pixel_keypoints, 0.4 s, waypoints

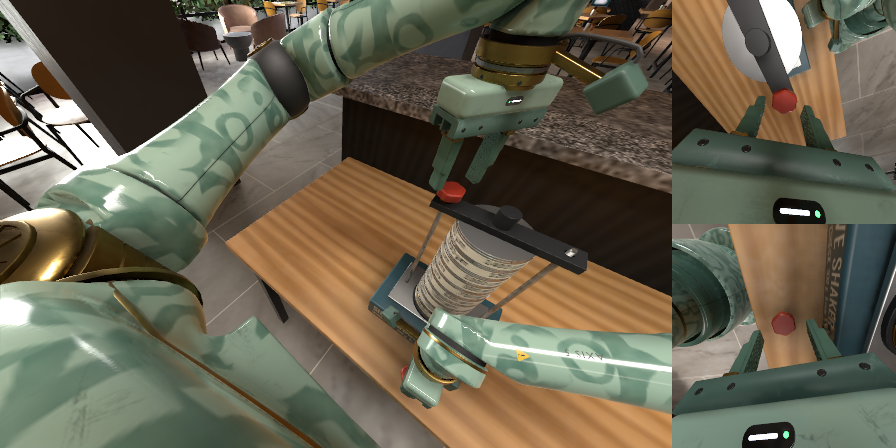R 153 291 439, 1 67 75, 56 -62 55, 60. L 170 -67 315, 1 67 74, -96 20 -17, 50. Base. Camera 575, 0 -67 -74

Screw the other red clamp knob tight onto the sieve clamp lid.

R590707568565755557580696552 L620266564570421528604400565 B500500500
